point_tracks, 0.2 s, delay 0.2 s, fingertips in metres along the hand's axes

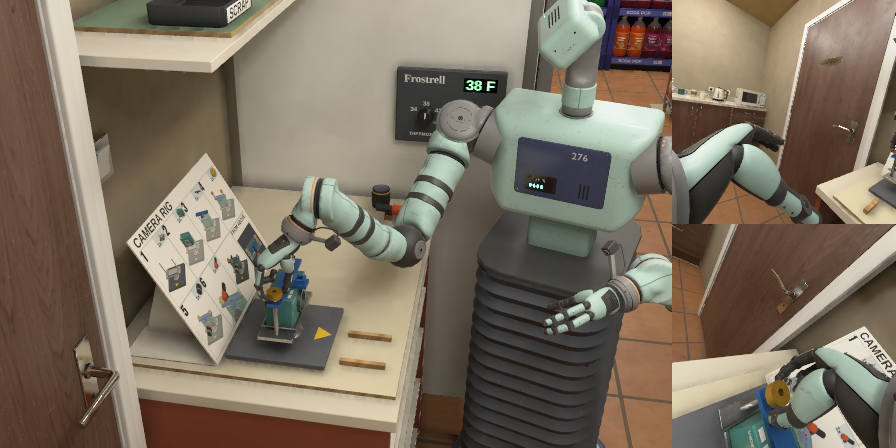R -116 129 1419, 1 88 48, -94 16 -28, 19, tips 4 17 105, 20 60 105, 5 38 59. L 375 160 1313, -87 31 38, 33 -22 92, 81, tips 13 10 103, 18 -89 104, 3 -89 105. Base. Camera 952, -1 -88 -48
0: (270.5, 236.2, 1.362)
1: (283.4, 289.7, 1.424)
2: (263.5, 293.6, 1.413)
3 thumb: (0.004, 0.017, 0.105)
4 index: (0.020, 0.060, 0.105)
5 middle: (0.005, 0.038, 0.059)
10: (620.0, 296.0, 1.267)
11: (551.9, 305.6, 1.359)
12: (548.2, 324.6, 1.267)
13 thumb: (0.013, 0.010, 0.103)
14 index: (0.018, -0.089, 0.104)
15 middle: (0.003, -0.089, 0.105)
base: (0.000, 0.000, 0.000)

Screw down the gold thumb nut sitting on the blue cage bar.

0: (270.4, 236.2, 1.362)
1: (278.5, 290.6, 1.422)
2: (268.2, 292.6, 1.416)
3 thumb: (0.002, 0.032, 0.105)
4 index: (0.024, 0.046, 0.104)
10: (620.0, 296.0, 1.267)
11: (551.8, 305.6, 1.359)
12: (548.1, 324.6, 1.267)
